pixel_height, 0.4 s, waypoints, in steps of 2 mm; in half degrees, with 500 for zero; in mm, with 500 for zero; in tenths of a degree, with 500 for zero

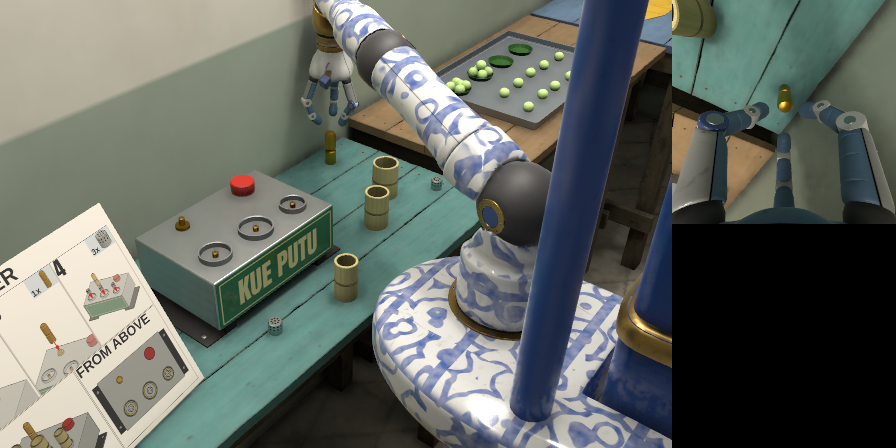R -14 721 1422, -1 100 -1, -79 -1 61, 41, tips 0 -28 147, 24 14 146, -25 14 147. Base. Camera 1573, 0 57 82, 100 0 0

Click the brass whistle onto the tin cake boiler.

R330117423500478500499t500500500i500500501m500500500 B500500500
